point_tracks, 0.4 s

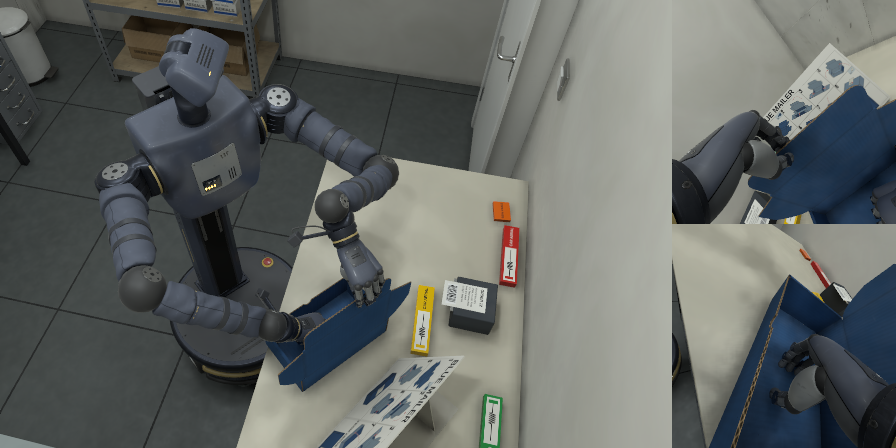R -66 299 1536, -1 59 81, 88 -38 28, 34, tips 16 21 124, 21 70 125, 4 71 125, -13 72 122, -27 74 109. L 54 167 1284, 15 73 67, -46 -55 70, 0, tips 16 -39 123, 22 -52 126, 5 -51 124, -13 -49 122, -27 -50 110. Base. Camera 1437, 1 -59 -81
0: (308.7, 315.1, 1.439)
1: (300.8, 340.3, 1.528)
2: (319.1, 331.4, 1.544)
3: (0.016, 0.021, 0.124)
4: (0.021, 0.070, 0.125)
5: (0.004, 0.071, 0.125)
6: (-0.013, 0.072, 0.122)
7: (-0.027, 0.074, 0.109)
10: (352.5, 261.4, 1.204)
11: (357.2, 295.7, 1.291)
12: (361.5, 301.5, 1.277)
13: (0.016, -0.039, 0.123)
14: (0.022, -0.052, 0.126)
15: (0.005, -0.051, 0.124)
16: (-0.013, -0.049, 0.122)
17: (-0.027, -0.050, 0.110)
base: (0.000, 0.000, 0.000)

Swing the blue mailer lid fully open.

0: (308.0, 318.1, 1.449)
1: (305.0, 340.4, 1.543)
2: (313.4, 336.3, 1.550)
3: (0.017, 0.042, 0.119)
4: (0.021, 0.060, 0.123)
5: (0.004, 0.065, 0.124)
10: (332.2, 245.1, 1.251)
11: (346.9, 286.7, 1.315)
12: (350.6, 290.5, 1.298)
13: (0.020, -0.074, 0.103)
14: (0.019, -0.027, 0.113)
15: (0.004, -0.043, 0.120)
16: (-0.012, -0.042, 0.119)
17: (-0.027, -0.047, 0.109)
